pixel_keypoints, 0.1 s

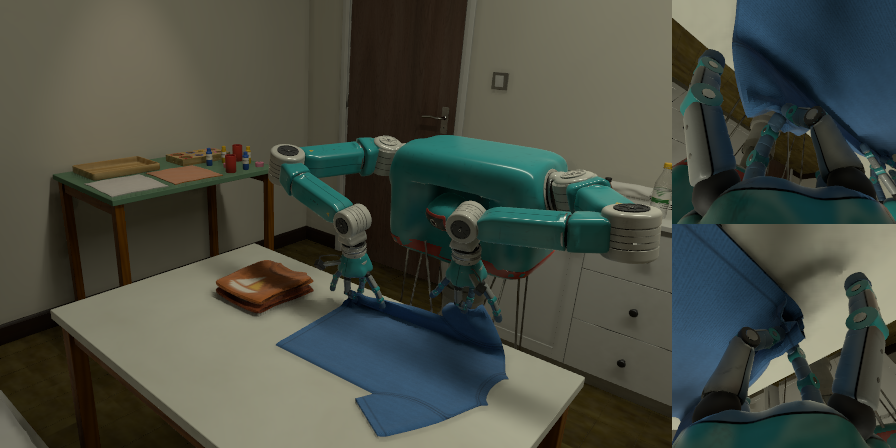R 53 184 1367, 7 90 44, 60 -39 70, 0, tips 0 -8 123, 76 0 121, 0 6 125, -76 0 122. L 287 183 1187, 11 88 47, -63 43 -65, 0, tips 0 6 124, 75 0 122, 0 -7 123, -82 0 119. Base. Camera 655, 3 -94 -33

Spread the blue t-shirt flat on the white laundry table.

R516546495517608499520604495t500514492i500500500m500476484r499500499 L624557486622629487626622488t500472478i500500500m500536467r498500498 B500500500
